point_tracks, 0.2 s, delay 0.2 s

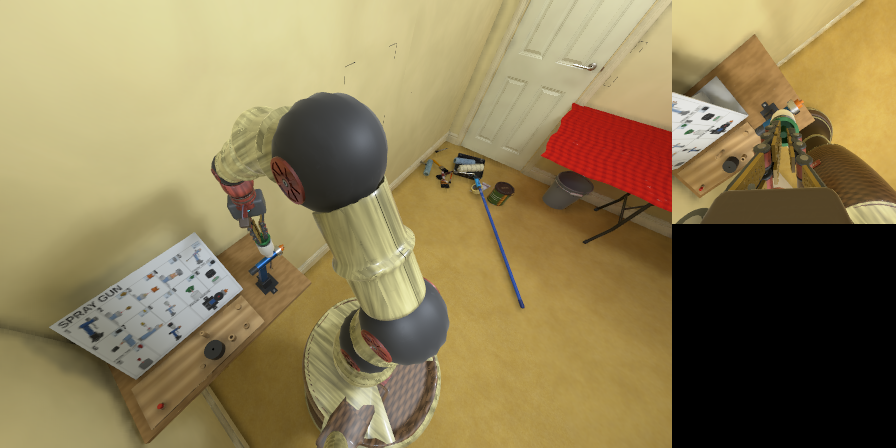R -245 35 787, 0 60 80, 97 -20 14, 9. Base. Camera 951, 0 -60 -80
0: (249.4, 210.0, 0.691)
1: (255.5, 234.5, 0.785)
2: (264.5, 232.7, 0.789)
base: (0.000, 0.000, 0.000)

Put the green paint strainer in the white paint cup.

0: (251.0, 214.1, 0.705)
1: (257.1, 237.6, 0.799)
2: (265.2, 236.0, 0.803)
